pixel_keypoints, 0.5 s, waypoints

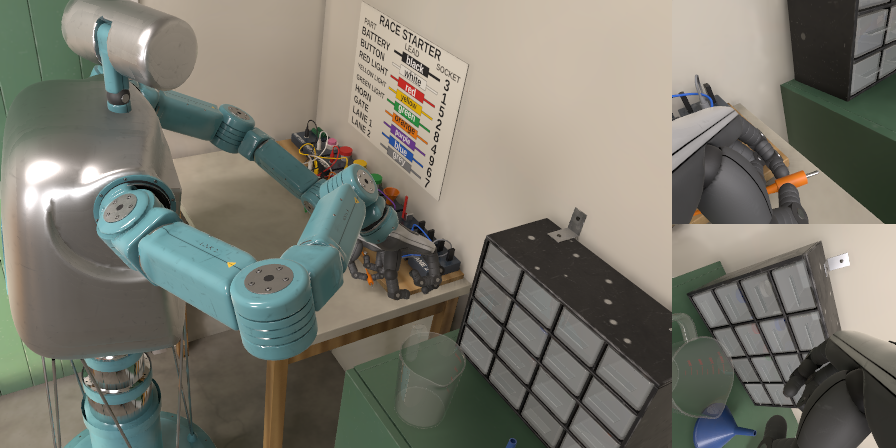R 133 123 1061, 14 98 14, 90 -18 41, 12, tips 17 28 107, 17 66 108, 7 43 74. L 77 133 1473, 4 100 5, -98 5 -21, 1, tips 18 -35 106, 19 -56 108, 6 -44 64. Base. Camera 994, 9 -81 -58

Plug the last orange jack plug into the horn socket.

R571503500t500500500i500501500m500500500 L535442466525510506531512502t501492496i502508495m500500500 B500500500
